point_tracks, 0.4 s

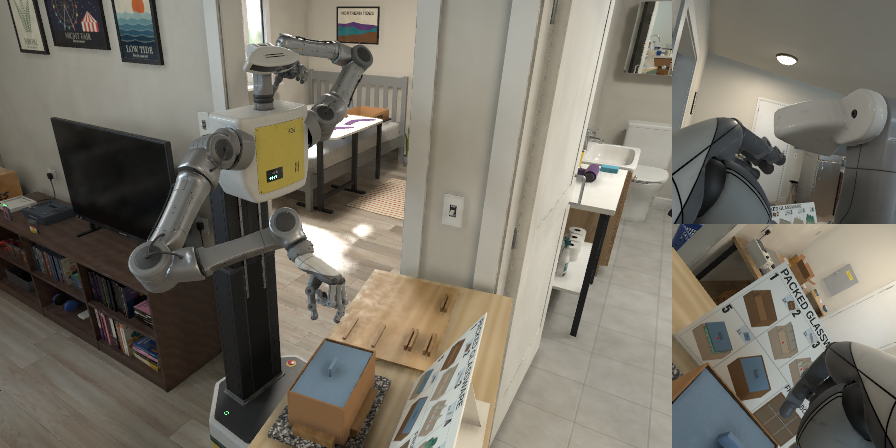R -23 214 1112, -4 100 2, 91 4 -40, 24, tips 14 23 134, 16 79 135, 6 48 79, -11 43 71. L -173 -463 1561, -22 79 -57, -75 24 61, 104, tips 9 10 133, 25 -112 135, 6 -113 135, -11 -113 131. Camera 904, 0 -91 -41
0: (327.1, 263.2, 1.110)
1: (316.6, 313.1, 1.121)
2: (333.6, 315.4, 1.103)
3: (0.014, 0.023, 0.134)
4: (0.016, 0.079, 0.135)
5: (0.006, 0.048, 0.079)
6: (-0.011, 0.043, 0.071)
10: (292.1, 60.4, 1.630)
11: (269.7, 89.8, 1.599)
12: (295.5, 74.1, 1.523)
13: (0.009, 0.010, 0.133)
14: (0.025, -0.112, 0.135)
15: (0.006, -0.113, 0.135)
16: (-0.011, -0.113, 0.131)

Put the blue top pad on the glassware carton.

0: (325.2, 256.6, 1.122)
1: (313.4, 305.7, 1.135)
2: (331.5, 308.4, 1.115)
3: (0.013, 0.021, 0.134)
4: (0.016, 0.081, 0.135)
5: (0.006, 0.047, 0.080)
10: (292.1, 60.4, 1.629)
11: (269.8, 89.8, 1.599)
12: (295.6, 74.1, 1.523)
